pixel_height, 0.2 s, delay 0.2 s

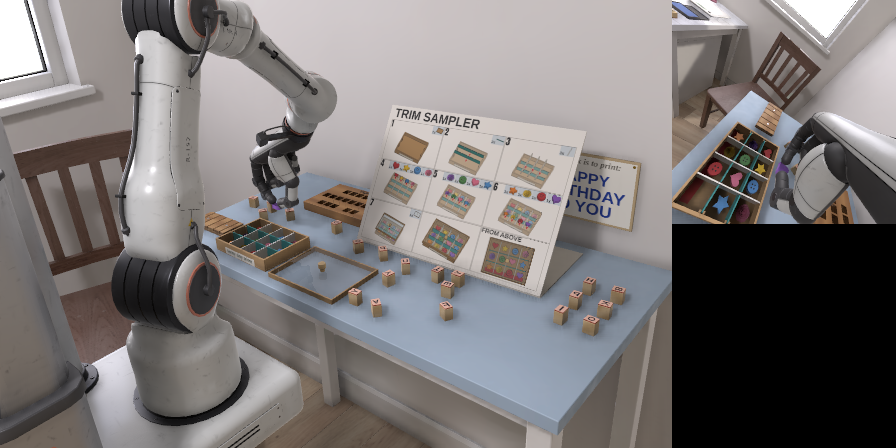R -173 545 1251, 1 100 0, -66 1 75, 5, tips 25 47 155, 26 82 157, 9 64 90, -14 60 80, -31 59 73. Base. Camera 623, -4 43 90, 100 8 0

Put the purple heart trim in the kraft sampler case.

R268222073500433504496t500507497i501494497m500500500r500500500l501500501 B500500500
